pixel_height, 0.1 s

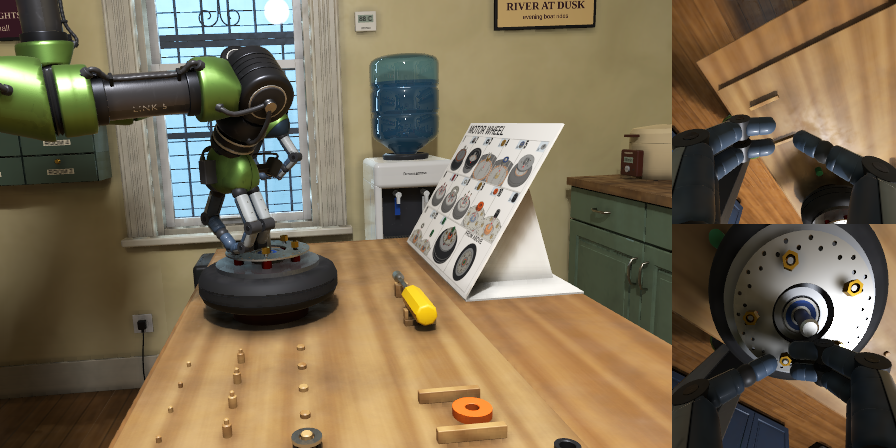R -146 177 767, 1 100 0, 75 -1 -66, 10, tips 0 -15 129, 12 13 131, -12 12 130. L -137 115 1154, 0 100 0, 91 0 -41, 16, tips 0 17 129, 12 -16 131, -12 -15 131. Base. Camera 284, -1 18 98, 100 4 0

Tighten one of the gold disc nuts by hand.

R236251108500478501499t500501500i500501500m500501500 L271179169500500500501t500500500i500500500m500500500 B500500500
